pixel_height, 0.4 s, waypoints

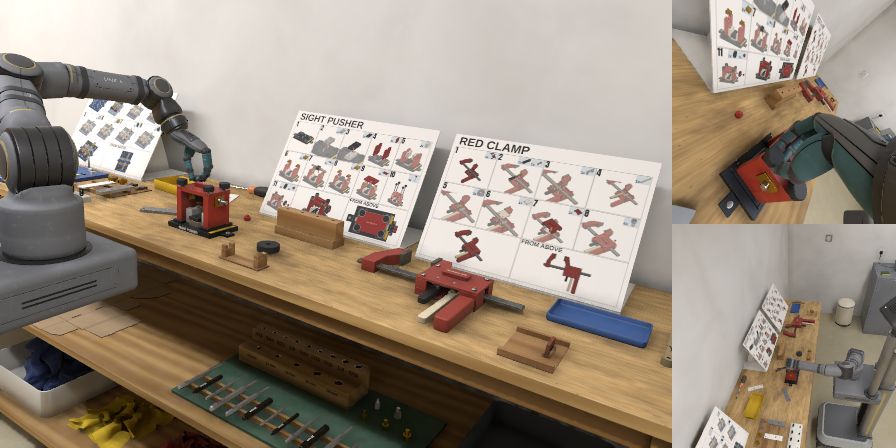R -311 307 1352, 1 100 1, 92 -1 -38, 9, tips 5 29 103, 19 53 105, 4 48 103. Base. Camera 422, 2 28 96, 100 -7 0

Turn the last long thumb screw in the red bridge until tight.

R197175115500520501492t512528487i498486494m501491496 B500500500
